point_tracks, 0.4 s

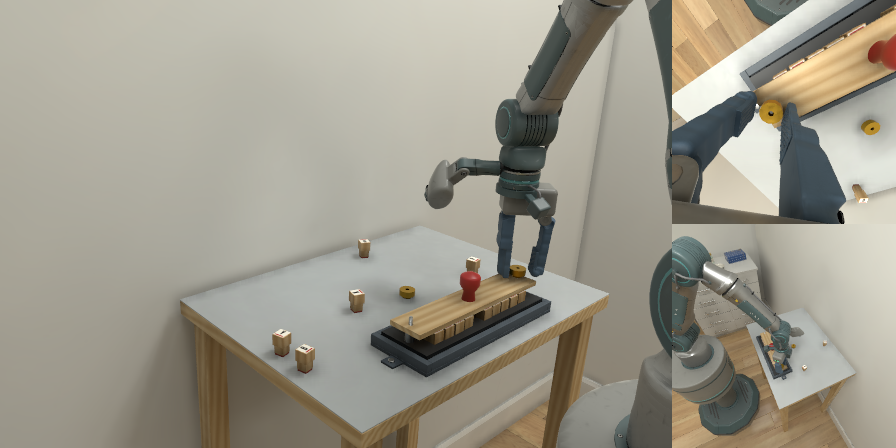R 291 75 1080, -2 94 34, -100 -5 7, 35. Camera 494, 2 -94 -34
0: (515.5, 199.8, 1.039)
1: (523.6, 268.3, 1.078)
2: (490.7, 266.5, 1.081)

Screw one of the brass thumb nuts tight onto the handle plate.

0: (520.7, 202.6, 1.028)
1: (519.7, 266.5, 1.087)
2: (504.1, 275.7, 1.048)
